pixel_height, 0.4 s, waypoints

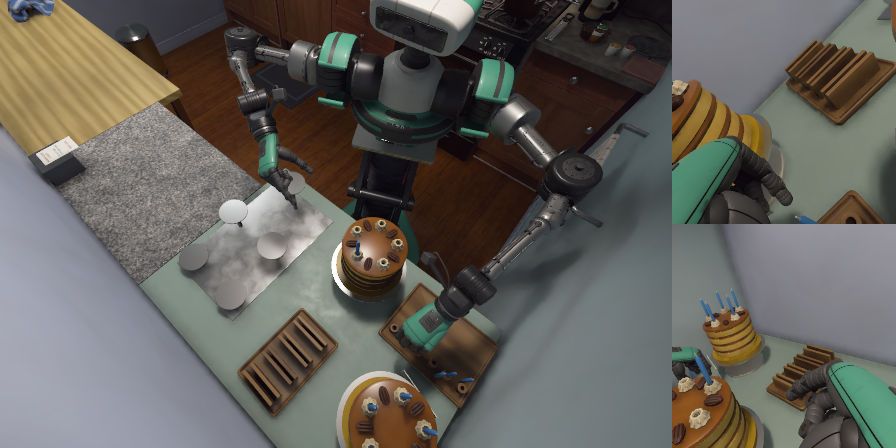R -79 610 458, 70 65 -29, -35 -3 -94, 60, tips 15 -5 124, 15 98 125, 6 44 74, -10 40 66, -22 39 60. L 184 779 140, -5 100 -5, 80 7 60, 8, tips 15 -30 124, 15 -64 125, 6 -44 74, -10 -40 66, -21 -39 59. Base. Camera 887, 1 87 50, 100 -1 0

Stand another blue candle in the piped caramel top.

R299184277500500500499t500500500m500500499r500500499l500500500 L403334081500500500492t500494500i500506500m500500500l501500499 B500500500
